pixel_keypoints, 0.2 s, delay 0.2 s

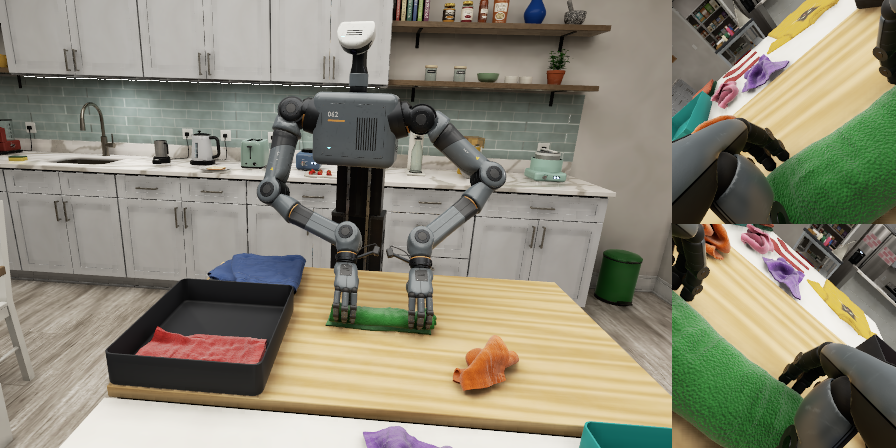R 38 249 1203, -4 96 26, -7 26 -96, 75, tips 17 1 124, 28 92 125, 6 93 125, -17 93 121. L 219 261 1181, -2 97 25, 8 -24 97, 74, tips 17 -1 124, 28 -92 124, 6 -92 124, -17 -92 121. Base. Camera 1388, 3 -96 -28

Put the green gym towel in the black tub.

R514574503513620506511645499t500500500i500500500m500500500r500500500 L579582502574629502578652503t500500500i500500500m500500500r500500500 B500500500
